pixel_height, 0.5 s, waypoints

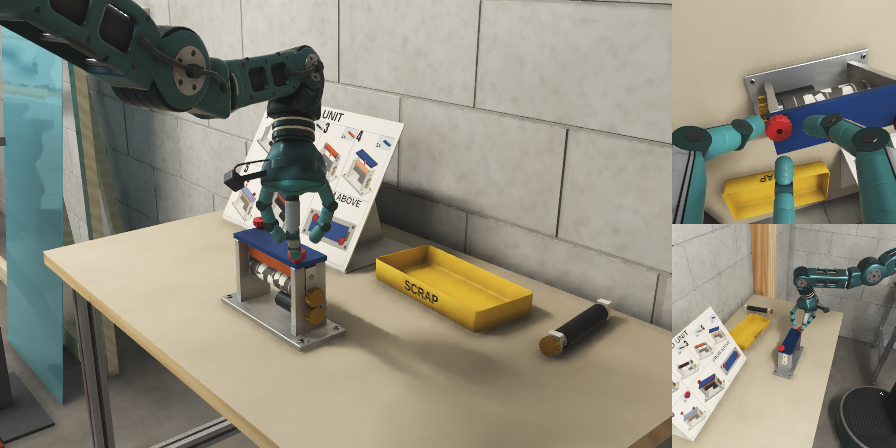R -59 386 1032, 0 98 20, 2 -20 98, 42, tips 0 -29 153, 25 14 153, -25 14 153. Base. Camera 552, 0 33 94, 100 0 0

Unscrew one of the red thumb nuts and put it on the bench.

R296247151500565500501t500500500i500500500m500500500 B500500500
